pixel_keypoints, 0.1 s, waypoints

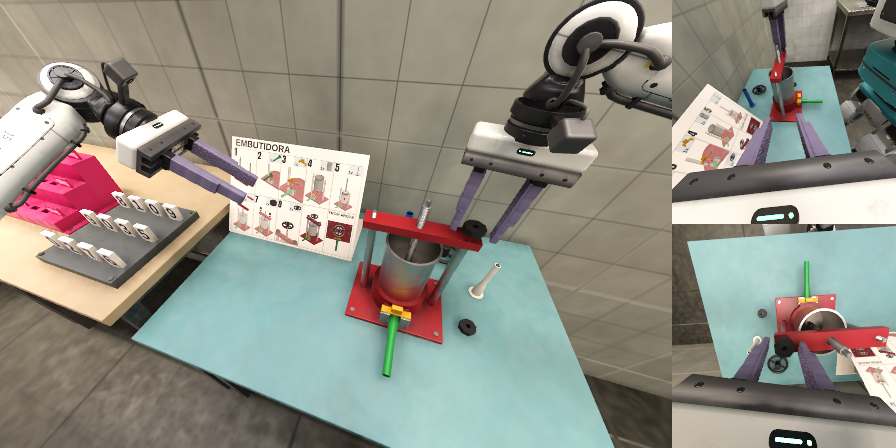R 248 7 398, -1 73 68, -87 -34 36, 54. L -170 -69 416, 81 48 32, -11 68 -73, 45. Base. Camera 561, 0 -73 -68

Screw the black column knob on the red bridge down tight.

R673414500656502542618507459 L341386498400459500415430500 B500500500
